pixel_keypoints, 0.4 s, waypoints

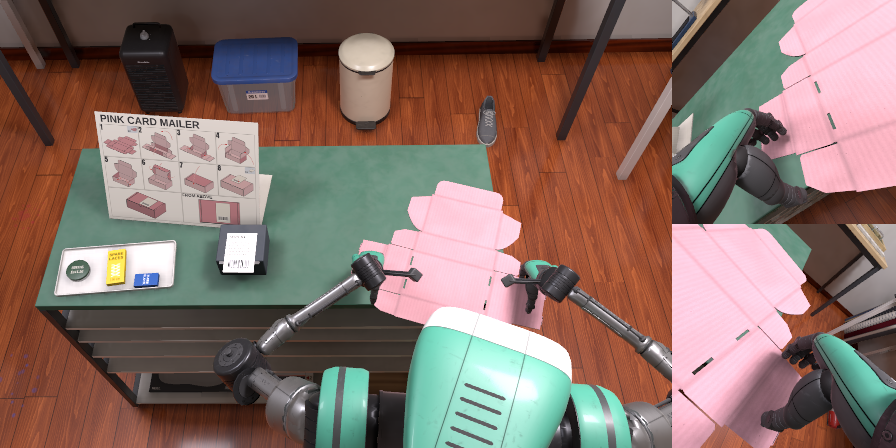R 466 167 1509, 2 63 77, 8 -77 63, 78, tips 15 0 124, 21 94 125, 4 94 126, -12 94 122, -28 95 107. L 94 147 1531, 1 64 77, -8 77 -64, 78, tips 15 0 125, 21 -93 125, 4 -93 126, -12 -94 122, -28 -95 107. Base. Camera 2237, -2 -55 -83

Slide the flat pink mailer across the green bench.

R698570488691636495679578492t500501500i500499501m499500500r500500500l500501500 L550519513543585514549543510t500500500i499500500m500500500r500499500l500501500 B500500500
